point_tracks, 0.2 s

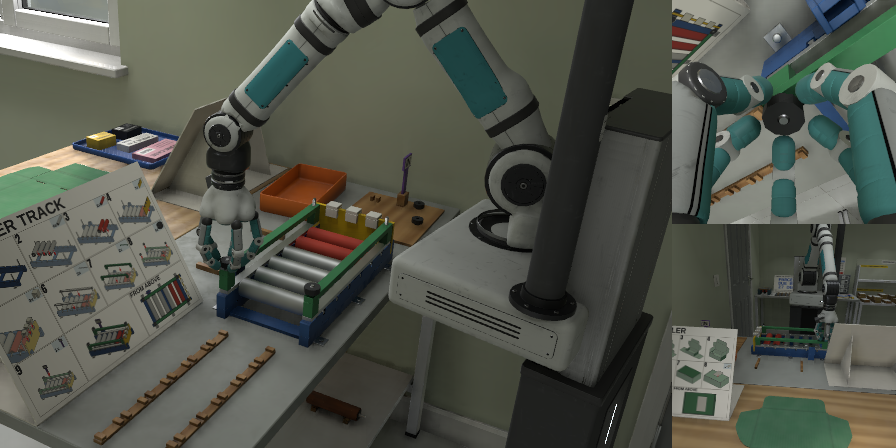R -203 65 1338, -7 91 41, 88 25 -40, 37, tips 0 -26 146, 25 -8 146, 16 21 146, -16 21 146, -25 -8 146. Base. Camera 756, 7 -90 -42
0: (227.2, 198.6, 1.289)
1: (214.6, 253.6, 1.350)
2: (239.3, 261.7, 1.327)
3: (0.000, -0.026, 0.146)
4: (0.025, -0.008, 0.146)
5: (0.016, 0.021, 0.146)
6: (-0.016, 0.021, 0.146)
7: (-0.025, -0.008, 0.146)
base: (0.000, 0.000, 0.000)

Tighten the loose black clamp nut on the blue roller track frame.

0: (227.1, 198.8, 1.289)
1: (214.4, 253.7, 1.350)
2: (239.1, 261.9, 1.327)
4: (0.025, -0.009, 0.147)
5: (0.015, 0.021, 0.146)
7: (-0.024, -0.007, 0.146)
